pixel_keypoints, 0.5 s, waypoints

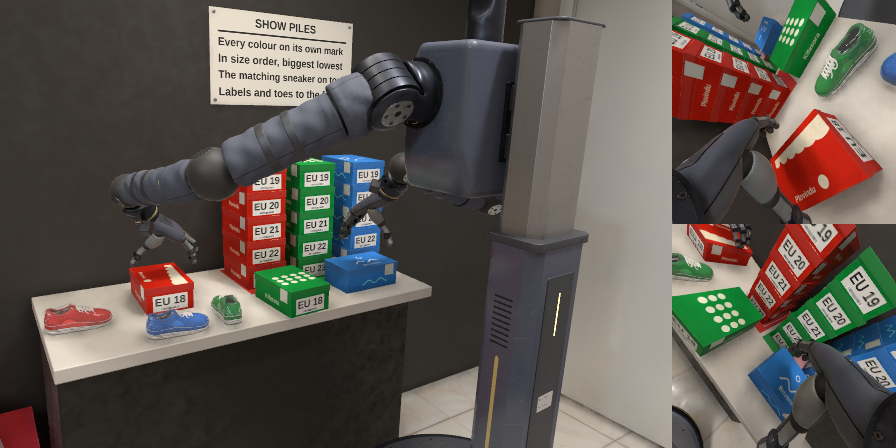R 76 44 1378, 4 96 28, -80 -13 58, 96, tips 15 -25 115, 21 118 117, 4 119 117, -12 120 113, -28 115 94. L -417 93 1305, -32 81 49, -82 2 -57, 96, tips 15 25 116, 21 -119 116, 4 -120 117, -12 -119 113, -27 -111 97. Base. Camera 508, 4 -97 -23

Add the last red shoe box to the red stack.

R528456500547530502511519498t499500500i500500499m500501500r500499500l500501499 L334499504302560505346556502t500500499i500501500m500499500r500500500l499497497 B500500500
